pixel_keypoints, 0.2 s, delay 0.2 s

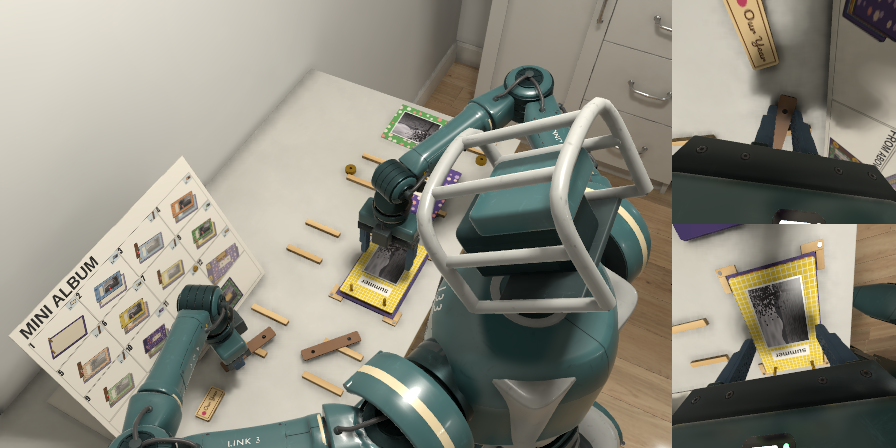R 100 59 1359, 0 64 77, 88 37 -31, 84. L -187 243 1268, 12 56 82, -62 -60 50, 21. Base. Camera 1149, 0 -63 -77

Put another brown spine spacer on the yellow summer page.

R559474498532518499579551497 L379648491394685487400697495 B500500500
